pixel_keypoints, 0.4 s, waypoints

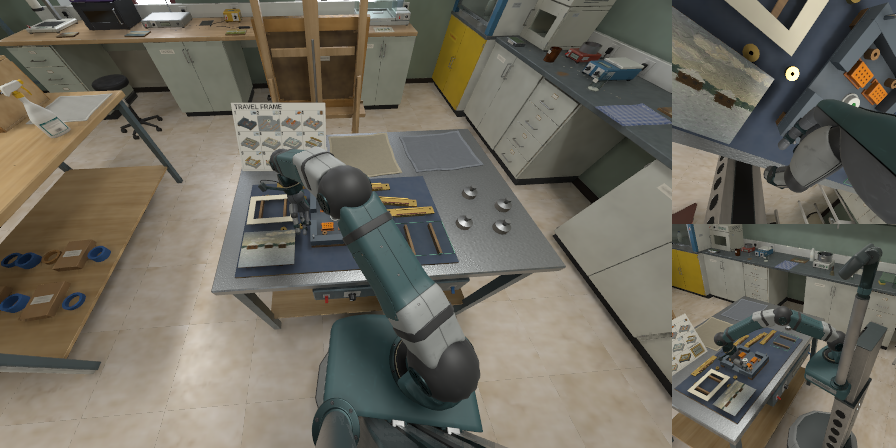R -119 24 773, 11 99 -13, 33 9 94, 16, tips 15 25 124, 15 69 126, 7 44 74. Base. Head 6 55. Camera 771, 0 -57 -82

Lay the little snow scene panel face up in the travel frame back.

R444469484458515500458515489t500500500i500500499m500500499 B500500500 E503500
